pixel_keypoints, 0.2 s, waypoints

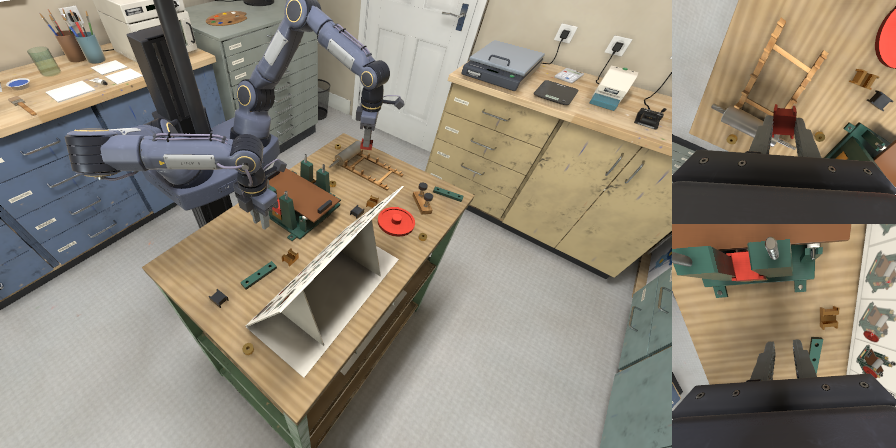R -206 -7 895, -3 67 74, 79 47 -39, 24. L 108 -289 1124, -3 67 74, -21 72 -66, 28. Base. Camera 777, 4 -67 -74

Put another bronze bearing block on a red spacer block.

R418447500 L534326500529379503531370497 B500500500
